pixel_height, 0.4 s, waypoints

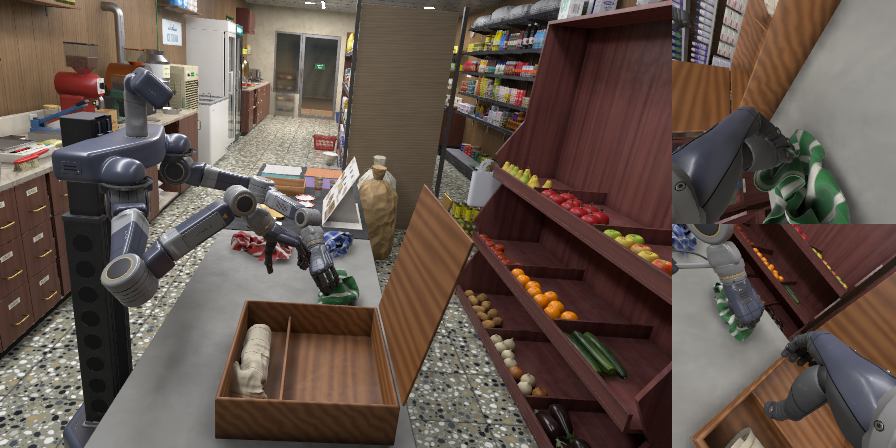R -91 532 1138, 8 100 4, 90 -9 43, 70, tips 15 4 124, 21 89 125, 4 90 125, -13 90 121, -28 91 108. L 25 686 1312, 42 91 0, -1 0 100, 0, tips 13 -42 126, 21 -51 126, 4 -51 127, -13 -47 122, -28 -49 109. Base. Camera 745, 3 33 94, 100 -8 0

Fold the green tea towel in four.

R285265213500500500499t500500500i500500500m500500500r500499500 L323275100498499501501t504475490i498513495m501509496r500500500l500500500 B500500500
